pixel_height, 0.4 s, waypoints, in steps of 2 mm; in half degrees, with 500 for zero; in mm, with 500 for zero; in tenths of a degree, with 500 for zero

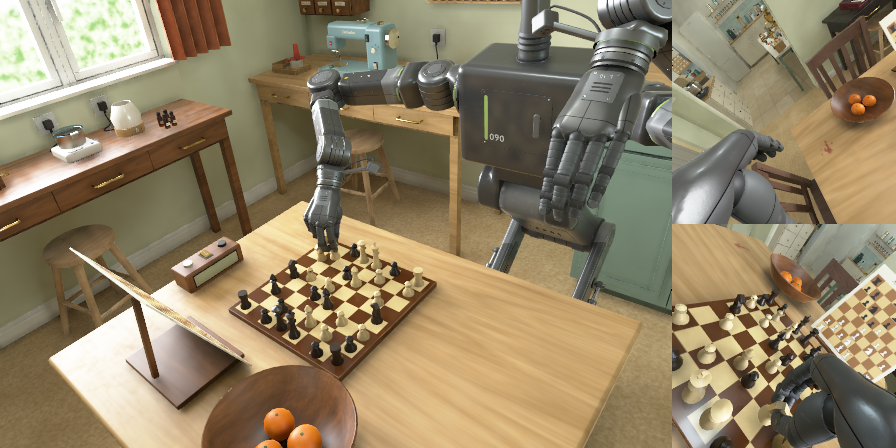R -86 668 981, 0 100 0, -37 0 -93, 6, tips 15 36 124, 24 56 125, 6 57 125, -9 41 58, -21 40 52. L 253 316 542, 0 100 0, 67 0 75, 96, tips 15 12 123, 21 -106 124, 4 -106 125, -13 -107 122, -28 -104 102. Base. Camera 1496, -6 53 85, 99 12 0

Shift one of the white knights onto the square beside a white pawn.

R327255405500500500494t501510497i499494498m499496498r499501499l500501499 L569185590 B500500500
